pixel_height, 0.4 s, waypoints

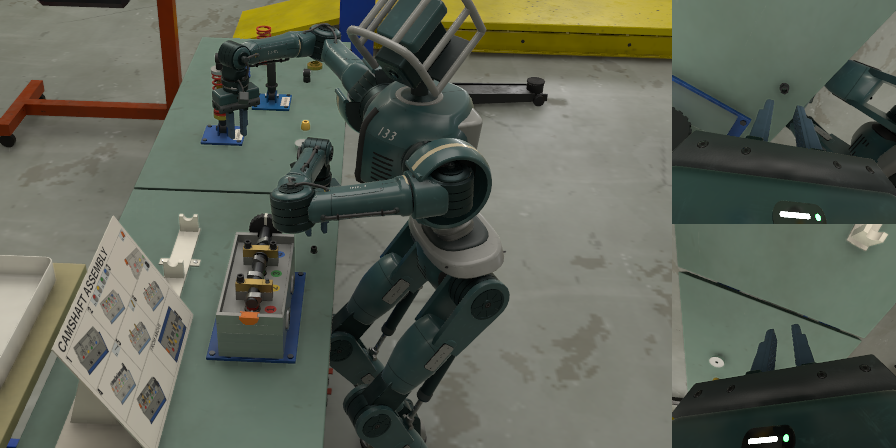R -231 1037 1999, 0 100 0, -85 0 -53, 22. L -24 1157 1739, 0 100 0, 93 0 37, 29. Base. Camera 1229, 1 55 84, 100 -2 0

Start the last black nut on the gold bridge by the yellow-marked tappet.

R237131193500500500500 L314235048500506500500 B500500500
